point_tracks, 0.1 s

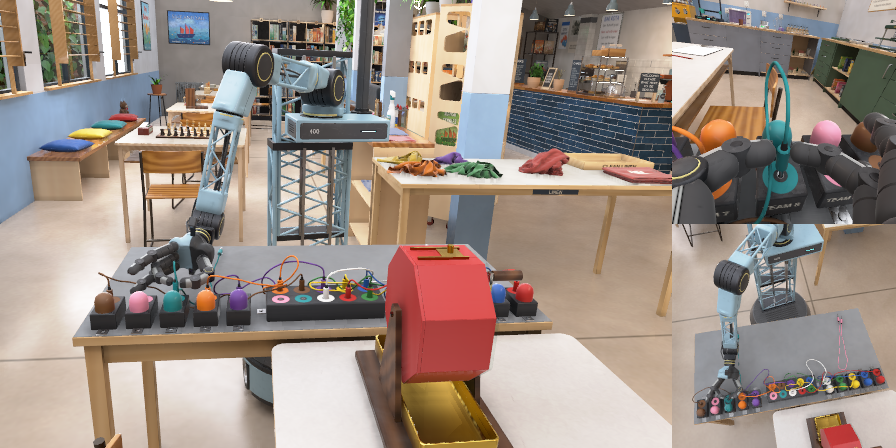R -383 142 1251, -7 52 -85, -99 -13 0, 13, tips 0 -20 157, 30 94 176, 0 16 160, -30 94 176. Base. Camera 614, 4 -95 -31
0: (189.5, 254.1, 1.353)
1: (181.1, 283.7, 1.251)
2: (167.2, 281.9, 1.251)
3: (0.000, -0.020, 0.157)
4: (0.030, 0.094, 0.176)
5: (0.000, 0.016, 0.160)
6: (-0.030, 0.094, 0.176)
base: (0.000, 0.000, 0.000)

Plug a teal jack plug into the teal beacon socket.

0: (187.3, 248.7, 1.344)
1: (181.8, 281.5, 1.248)
2: (166.6, 279.2, 1.246)
3: (0.000, -0.021, 0.157)
5: (0.000, 0.018, 0.160)
